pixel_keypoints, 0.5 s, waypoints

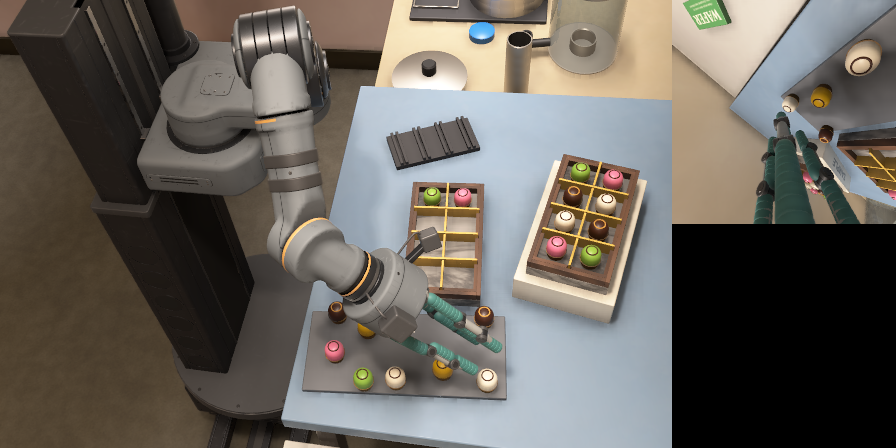R 190 169 1114, 76 49 42, -61 34 71, 37. Base. Camera 1947, -12 -59 -80

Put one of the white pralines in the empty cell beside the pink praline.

R577645503657697502626711502 B500500500
